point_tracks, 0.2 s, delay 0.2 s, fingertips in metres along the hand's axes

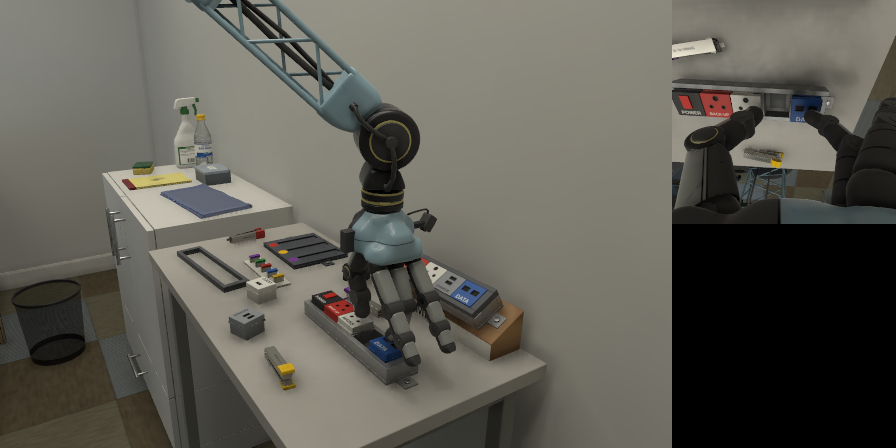R 63 142 801, -1 94 34, 51 30 -81, 56, tips 0 -41 176, 30 122 159, 0 38 178, -30 122 159. Camera 459, -1 -95 -32
0: (379.5, 242.9, 0.760)
1: (362.6, 305.2, 0.832)
2: (391.1, 327.2, 0.770)
3 thumb: (0.000, -0.041, 0.176)
4 index: (0.030, 0.122, 0.159)
5 middle: (0.000, 0.038, 0.178)
6 ring: (-0.030, 0.122, 0.159)

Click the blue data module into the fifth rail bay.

0: (379.2, 257.2, 0.768)
1: (362.3, 317.6, 0.839)
2: (390.5, 340.5, 0.778)
4 index: (0.030, 0.125, 0.156)
5 middle: (0.000, 0.039, 0.178)
6 ring: (-0.030, 0.126, 0.156)
